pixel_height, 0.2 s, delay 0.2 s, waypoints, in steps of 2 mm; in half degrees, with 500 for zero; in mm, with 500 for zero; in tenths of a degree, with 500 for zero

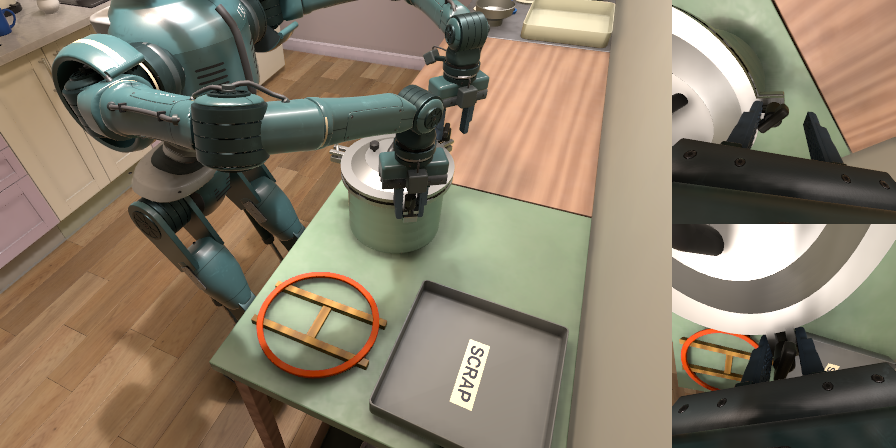R 107 565 608, 0 100 -1, 100 0 8, 29. L 221 535 823, 0 100 0, 94 0 33, 51. Base. Camera 1486, -4 70 71, 100 5 0

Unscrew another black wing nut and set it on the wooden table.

R408209461500499500472 L467132476500500500500 B499500500
